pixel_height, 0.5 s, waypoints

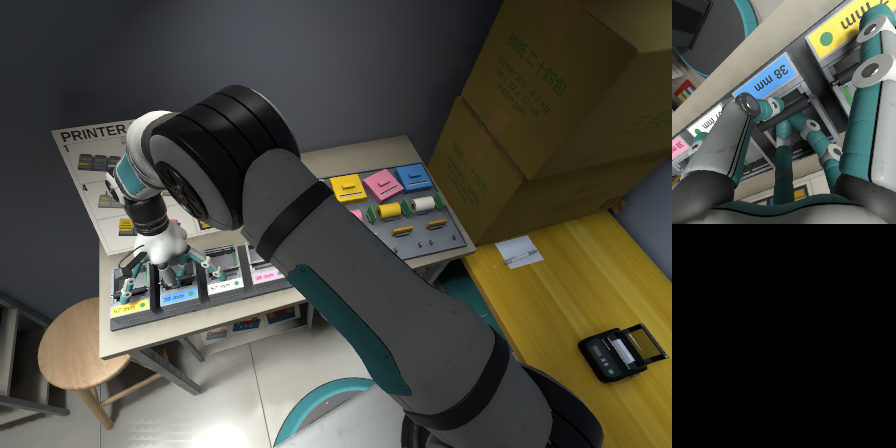R -279 754 332, 9 95 -28, -29 30 91, 10, tips 0 -13 147, 98 -32 140, 7 10 147, -8 10 146, -98 -32 140. Base. Camera 815, 8 83 55, 100 -10 0

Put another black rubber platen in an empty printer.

R176278054500500499490t500505497i500500500m498496498r501496499l500500500 B500500500
